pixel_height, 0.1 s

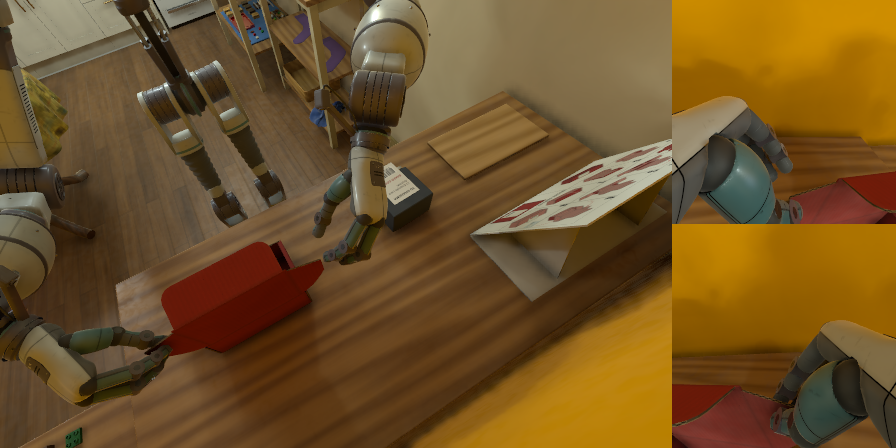R -362 511 82, 64 70 33, 45 1 -89, 0, tips 22 47 153, 30 65 154, 6 65 155. L -68 464 248, -63 70 -33, -47 0 88, 33, tips 21 -31 153, 29 -85 155, 6 -85 154. Base. Camera 688, -10 85 52, 99 11 0

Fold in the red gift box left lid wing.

R156348178t501515495i500495498m501493496 L326240224499499500499t500500500i500500500m500500500 B500500500
